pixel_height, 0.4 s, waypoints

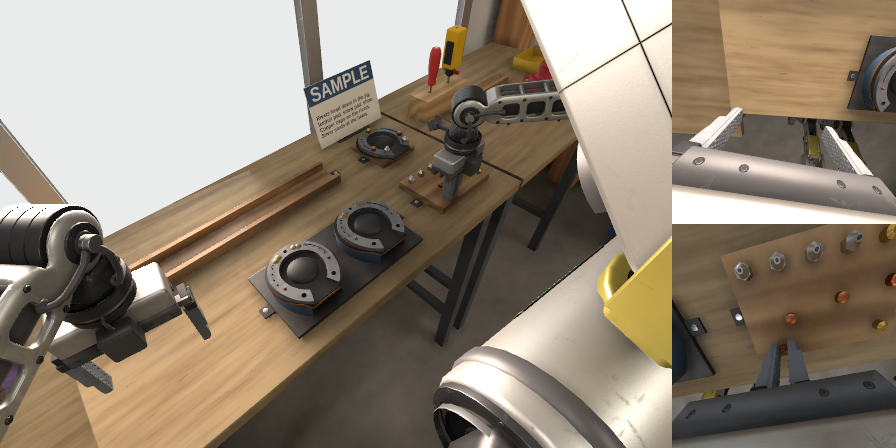R 225 548 615, 0 100 0, 75 0 66, 12. L -248 414 193, 0 100 0, 85 0 53, 110. Base. Camera 582, -4 72 70, 100 6 0

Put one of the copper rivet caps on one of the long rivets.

R444176094500500500489 L155353167500500500500 B500500500
